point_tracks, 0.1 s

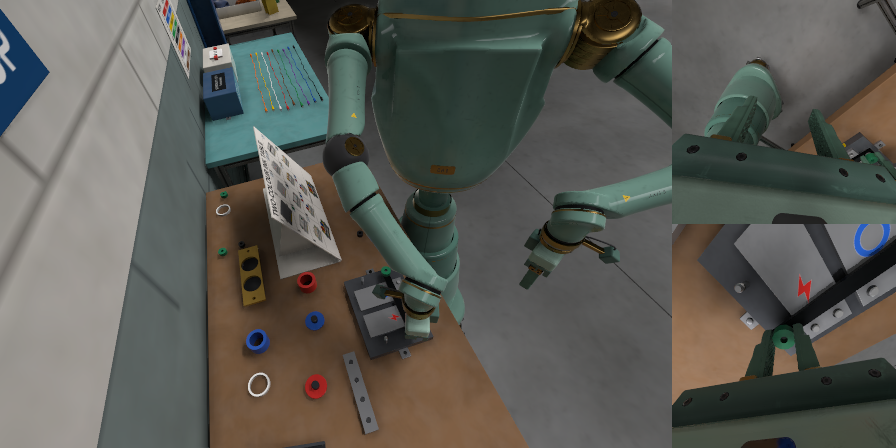R 185 252 759, 9 64 76, 16 -76 63, 24. L 455 112 722, 10 64 76, -72 57 -39, 66. Base. Camera 806, -10 -65 -76
0: (416.9, 305.0, 0.668)
1: (411.8, 336.2, 0.745)
2: (411.8, 318.5, 0.772)
10: (555.8, 240.6, 0.631)
11: (523.9, 283.9, 0.706)
12: (541.5, 260.3, 0.739)
base: (0.000, 0.000, 0.000)

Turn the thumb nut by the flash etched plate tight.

0: (417.4, 305.1, 0.667)
1: (411.9, 331.5, 0.752)
2: (411.9, 323.4, 0.765)
10: (555.8, 240.7, 0.631)
11: (523.9, 284.0, 0.705)
12: (541.5, 260.3, 0.739)
